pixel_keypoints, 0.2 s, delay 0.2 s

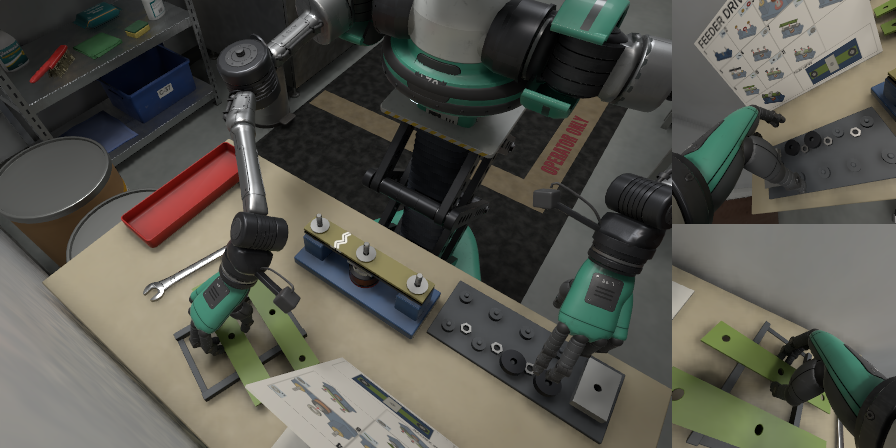R -177 187 709, 4 60 80, -82 48 -32, 35, tips 15 21 124, 24 71 126, 6 71 125, -10 43 56, -22 42 51. L 312 159 606, 3 60 80, 45 -73 52, 96, tips 16 10 124, 24 -103 125, 7 -104 126, -10 -40 66, -21 -39 60. Base. Camera 1542, -3 -60 -80

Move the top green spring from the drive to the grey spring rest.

R376618505406655501385675507t501517496i499490497m500492497r500500500l501499501 L753607500t500500501i500500500m500500500r500500500l500500500 B500500500
